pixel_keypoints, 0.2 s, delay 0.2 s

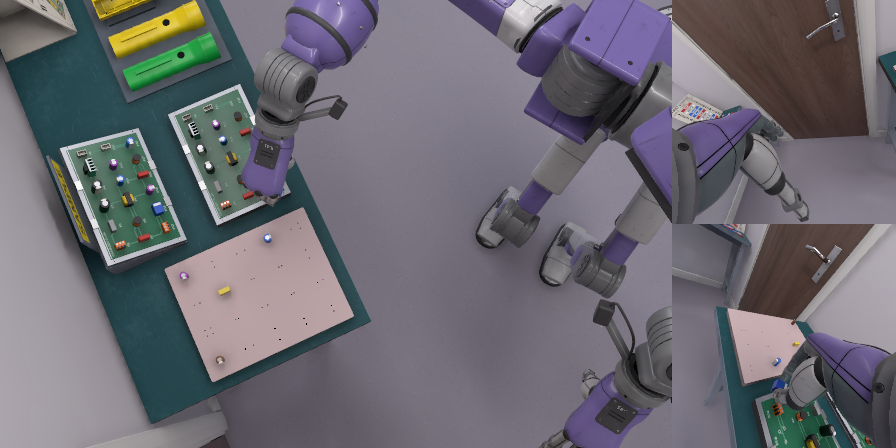R -98 -57 1231, -3 25 97, -34 91 -24, 3, tips 15 34 124, 16 60 125, 7 44 64, -11 42 57. L 308 253 1002, -1 20 98, 53 -83 18, 96, tips 15 12 123, 21 -106 124, 4 -106 125, -13 -107 122. Base. Camera 2048, 2 -21 -98

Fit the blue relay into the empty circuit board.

R426383505433414504425425506t500507498i501493498m500500500r500500500 L762789500
